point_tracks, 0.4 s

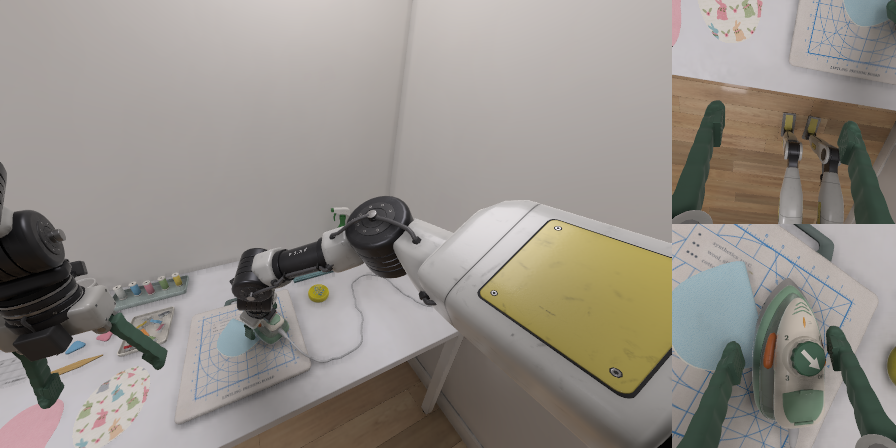R -237 303 714, -22 56 80, 47 -65 59, 92. L -371 246 366, 0 88 48, 92 -19 35, 124. Camera 675, 0 -88 -48
0: (258.8, 308.1, 0.619)
1: (248.5, 334.6, 0.681)
2: (271.8, 302.8, 0.747)
10: (66.0, 325.0, 0.309)
11: (160.4, 356.0, 0.391)
12: (48.1, 393.3, 0.341)

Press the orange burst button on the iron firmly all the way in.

0: (259.3, 309.3, 0.628)
1: (249.3, 334.9, 0.691)
2: (271.9, 304.0, 0.756)
10: (65.9, 324.9, 0.309)
11: (160.5, 356.1, 0.391)
12: (48.0, 393.4, 0.341)
